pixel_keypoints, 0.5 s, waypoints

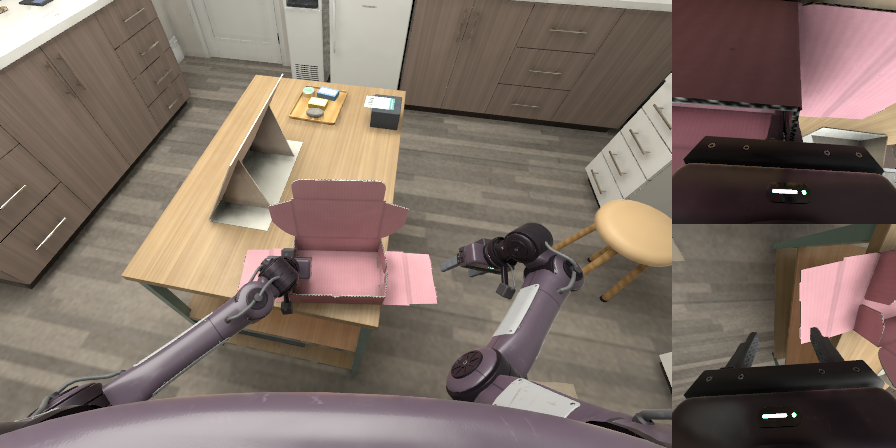R 319 119 776, -30 39 87, -95 -20 -23, 75. L -114 102 831, 3 -4 100, -100 -3 2, 2. Base. Camera 1562, 0 -58 -82

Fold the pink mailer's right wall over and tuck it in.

R642573615626594597599586600 L450568505456554504461554504 B500500500
